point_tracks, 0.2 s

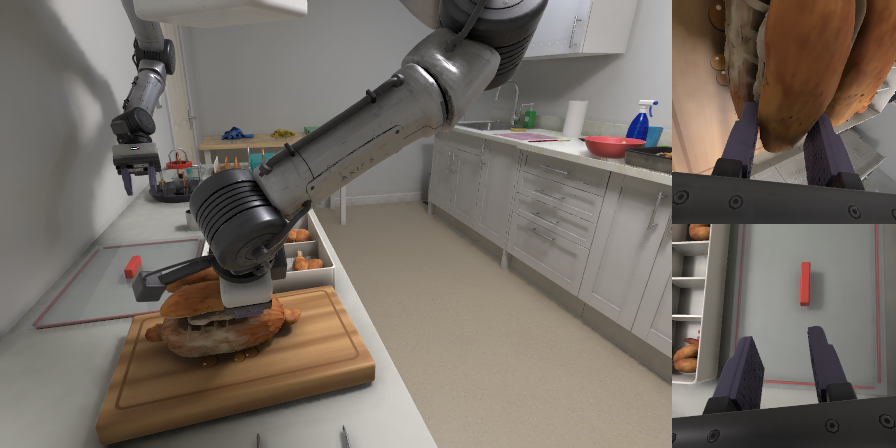R -454 -88 860, 27 90 -33, -92 14 -37, 40. L -120 91 493, -16 55 82, -23 -83 51, 39. Base. Camera 393, -1 -93 -36
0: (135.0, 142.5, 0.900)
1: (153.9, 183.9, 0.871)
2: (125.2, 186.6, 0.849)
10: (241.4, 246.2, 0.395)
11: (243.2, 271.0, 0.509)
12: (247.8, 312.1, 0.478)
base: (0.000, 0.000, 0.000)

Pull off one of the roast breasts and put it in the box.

0: (135.0, 142.5, 0.900)
1: (153.9, 183.9, 0.870)
2: (125.3, 186.6, 0.848)
10: (241.6, 245.5, 0.394)
11: (243.5, 272.7, 0.506)
12: (247.7, 309.4, 0.479)
